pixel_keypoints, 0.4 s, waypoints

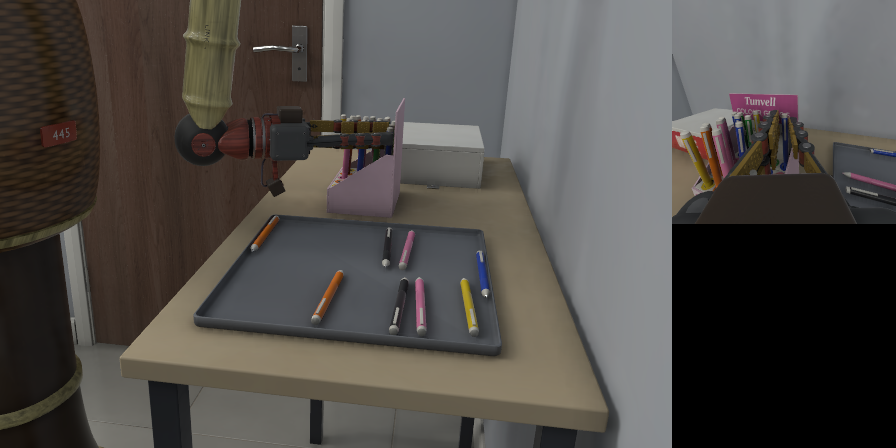R 68 -140 1030, 97 -4 23, 23 34 -91, 15. Base. Camera 347, 2 -94 -34

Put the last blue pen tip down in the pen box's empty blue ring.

R453368489525367486530376490 B500500500
